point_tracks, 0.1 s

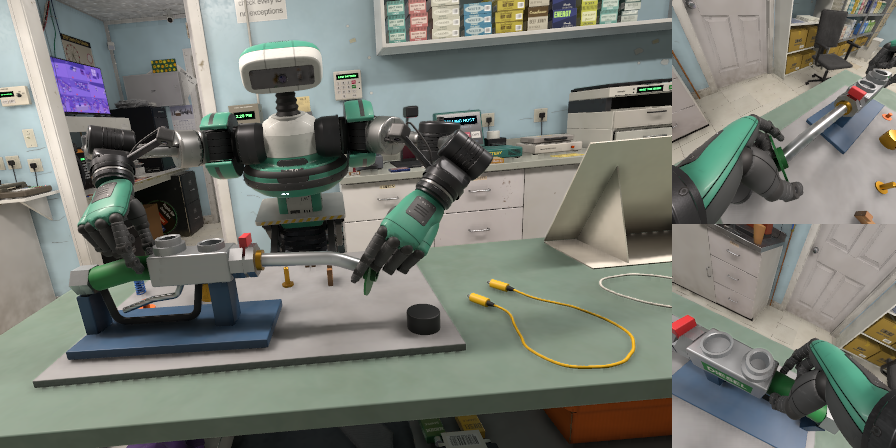R -305 58 605, 35 90 25, 1 26 -96, 19, tips 16 22 124, 16 68 125, 7 45 63, -10 43 56, -22 41 51. L 49 60 599, -48 69 54, 40 -37 84, 47, tips 15 -4 124, 15 -89 125, 6 -43 75, -10 -40 66, -22 -39 60. Base. Camera 329, -9 -96 -26
0: (104.9, 189.3, 0.575)
1: (148.3, 255.1, 0.624)
2: (136.5, 264.0, 0.586)
3: (0.016, 0.022, 0.124)
4: (0.016, 0.068, 0.125)
5: (0.007, 0.045, 0.063)
6: (-0.010, 0.043, 0.056)
7: (-0.022, 0.041, 0.051)
10: (411.1, 206.4, 0.535)
11: (372.9, 251.8, 0.627)
12: (358.7, 271.3, 0.571)
13: (0.015, -0.004, 0.124)
14: (0.015, -0.089, 0.125)
15: (0.006, -0.043, 0.075)
16: (-0.010, -0.040, 0.066)
17: (-0.022, -0.039, 0.060)
base: (0.000, 0.000, 0.000)

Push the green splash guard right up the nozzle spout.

0: (105.2, 190.1, 0.575)
1: (146.3, 257.5, 0.617)
2: (139.1, 262.9, 0.594)
3: (0.017, 0.036, 0.122)
4: (0.017, 0.055, 0.121)
6: (-0.010, 0.042, 0.056)
7: (-0.021, 0.041, 0.051)
10: (410.6, 202.7, 0.547)
11: (372.3, 254.0, 0.630)
12: (359.4, 269.9, 0.571)
13: (0.015, -0.005, 0.124)
17: (-0.021, -0.039, 0.059)
